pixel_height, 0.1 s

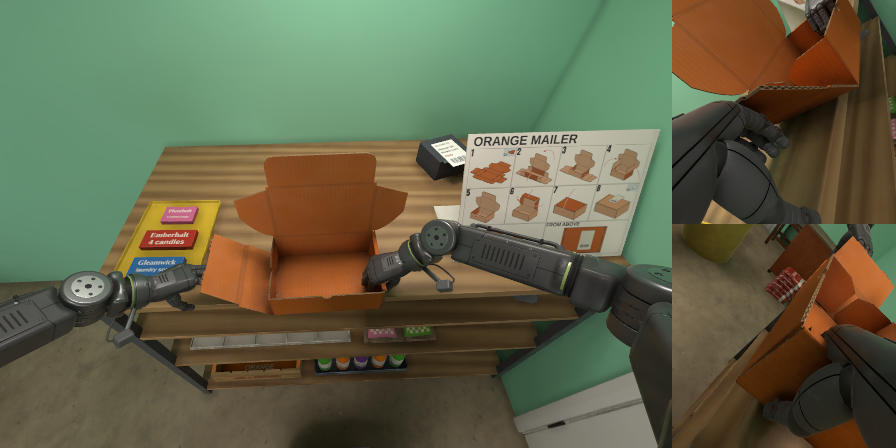R 94 617 332, -7 100 1, -99 -7 -9, 3, tips 12 30 104, 18 46 105, 2 46 105, -10 46 102, -23 47 92. L -278 589 306, 25 95 18, -76 31 -56, 58, tips 13 -4 104, 17 -75 106, 4 -74 106, -10 -75 102, -23 -77 91. Base. Head -3 49. Camera 631, 0 76 65, 100 0 0

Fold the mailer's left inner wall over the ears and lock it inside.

R378292008498500500497t504533482i497481490m502491495r501494497l501499500 L211284069498505503501t500501500m500500500r500500500l501500500 B500500500
